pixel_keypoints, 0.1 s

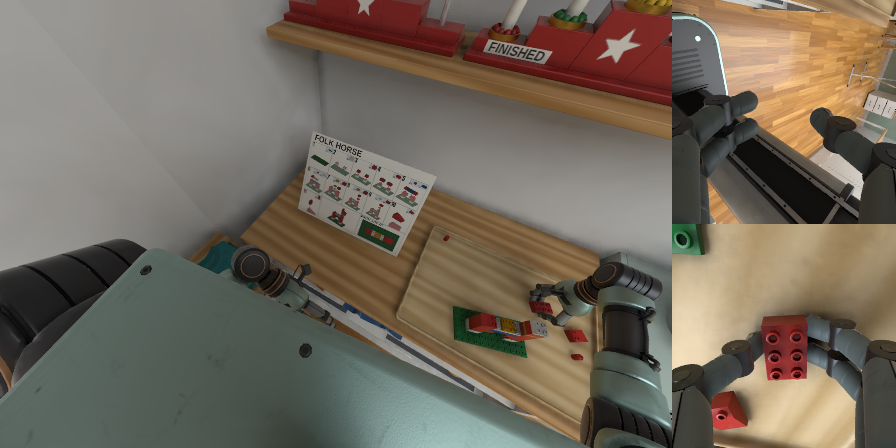R 617 251 676, 0 54 84, 15 -83 53, 25, tips 0 -21 145, 12 22 146, -12 22 146. L -31 240 555, 63 68 37, 62 -14 -77, 39, tips 0 29 146, 12 -28 147, -12 -28 147. Base. Camera 727, 0 -54 -84

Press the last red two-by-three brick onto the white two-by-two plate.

R747604450710629463706613452t500524489i500480493m500481493 L453602500493646506481640495t500500500i500500499m500500499 B500500500
